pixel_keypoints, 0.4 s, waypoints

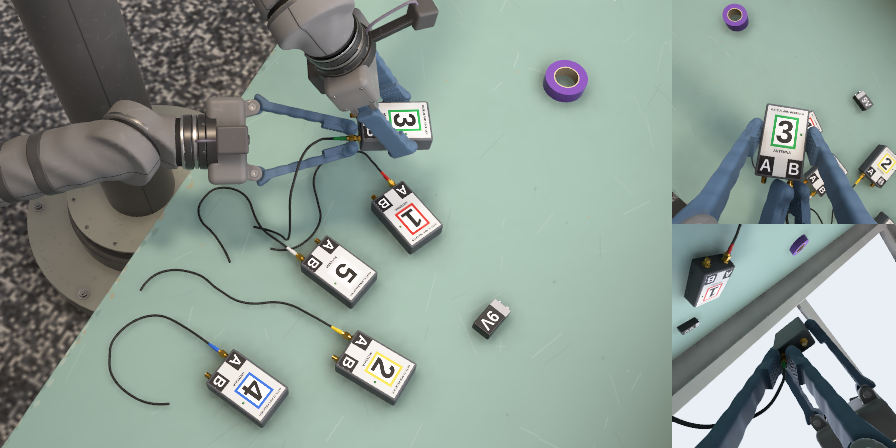R 12 -101 1064, 99 -3 11, -3 -100 -7, 6. L 72 -122 1068, 42 37 83, 7 90 -43, 53. Camera 1081, 1 -44 -90

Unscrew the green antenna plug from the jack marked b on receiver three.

R407376501509396502509347499 L521268499564380501558311497
